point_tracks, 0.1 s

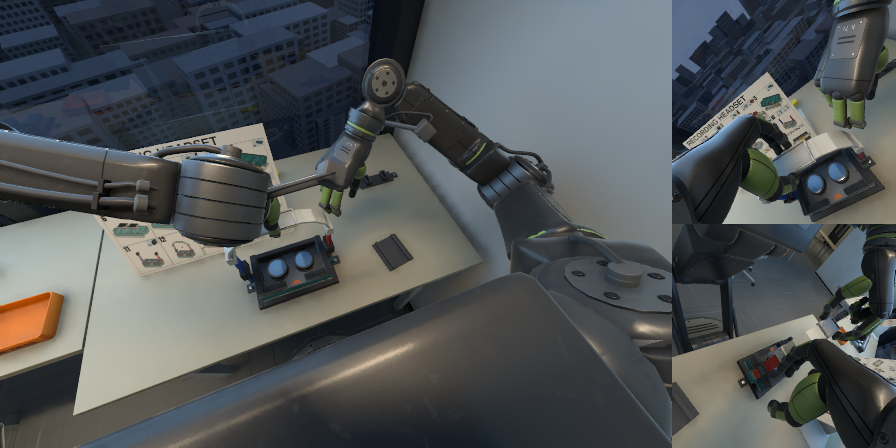R 17 -49 514, -1 53 85, -66 64 -40, 41, tips 14 19 125, 24 75 126, 7 75 125, -10 40 66, -21 39 60. L -111 -6 424, 2 52 86, 34 80 -49, 32, tips 15 -23 124, 24 -70 125, 6 -70 125, -10 -42 56, -22 -42 51. Base. Head -20 58. Camera 622, 0 -53 -85
0: (345.3, 157.0, 0.412)
1: (352.0, 191.4, 0.526)
2: (333.5, 208.7, 0.502)
3: (0.014, 0.019, 0.125)
4: (0.024, 0.075, 0.126)
5: (0.007, 0.075, 0.125)
6: (-0.010, 0.040, 0.066)
7: (-0.021, 0.039, 0.060)
10: (249.6, 171.4, 0.321)
11: (274.9, 231.5, 0.411)
12: (268.6, 207.9, 0.437)
13: (0.015, -0.023, 0.124)
14: (0.024, -0.070, 0.125)
15: (0.006, -0.070, 0.125)
16: (-0.010, -0.042, 0.056)
17: (-0.022, -0.042, 0.051)
base: (0.000, 0.000, 0.000)
head: (-0.347, 1.010)

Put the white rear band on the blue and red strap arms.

0: (345.4, 157.0, 0.412)
1: (352.1, 191.4, 0.526)
2: (333.5, 208.7, 0.502)
3: (0.015, 0.019, 0.125)
6: (-0.010, 0.041, 0.065)
10: (250.0, 172.7, 0.323)
11: (274.2, 228.8, 0.417)
12: (269.7, 211.8, 0.435)
13: (0.016, -0.034, 0.122)
14: (0.023, -0.065, 0.124)
15: (0.006, -0.065, 0.123)
17: (-0.021, -0.041, 0.052)
